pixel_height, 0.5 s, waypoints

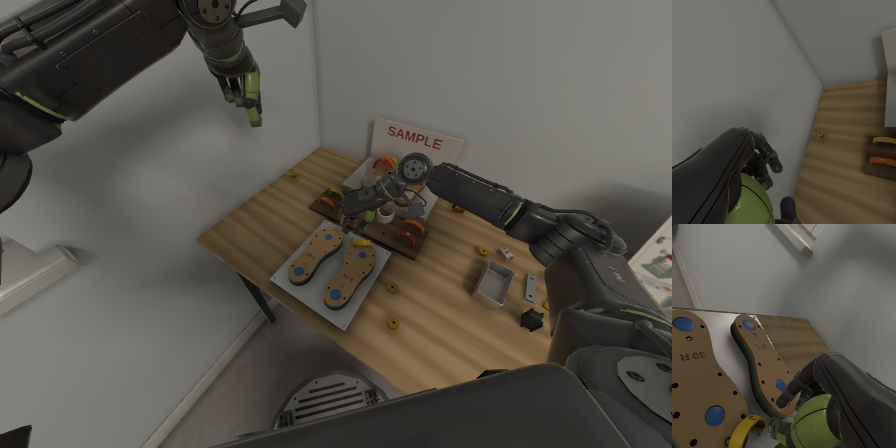R 41 462 381, -14 99 -1, -99 -14 -6, 3, tips 15 33 124, 16 60 125, 6 43 75, -10 40 66, -22 39 60. L -154 202 449, 0 100 0, 19 0 -98, 16, tips 17 -25 106, 17 -69 107, 6 -44 74, -10 -40 66, -21 -39 59. Base. Head -11 49. Camera 533, 0 75 66, 100 0 0

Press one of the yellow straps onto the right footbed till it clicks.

R350239039499500501499t500500500i500500500m500500500r500500500l500500499 L258120331500500500501t499500500i500500500m500500500r500500500l500500500 B500500500
